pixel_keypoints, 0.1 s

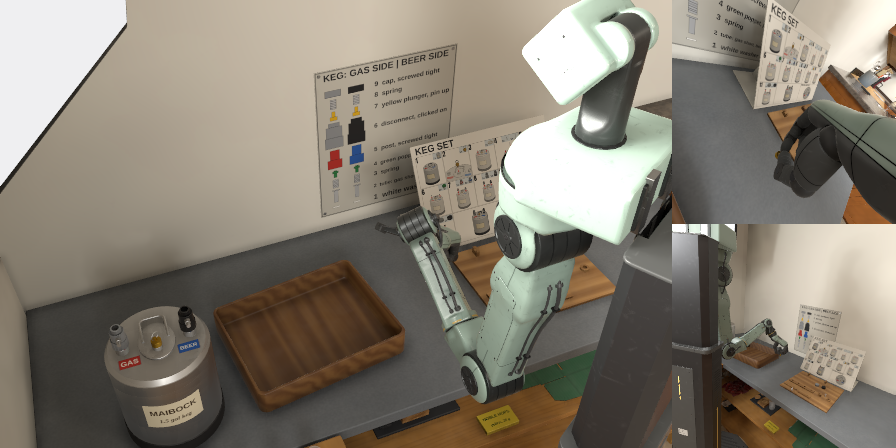R 236 107 1766, 4 76 64, 58 -54 60, 0, tips 22 46 129, 25 65 131, 8 53 81, -13 50 72. Base. Camera 2115, -3 -77 -64

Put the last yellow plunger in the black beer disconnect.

R578508489573568489577561489t500502499i501498499m500500501r500500501 B500500500
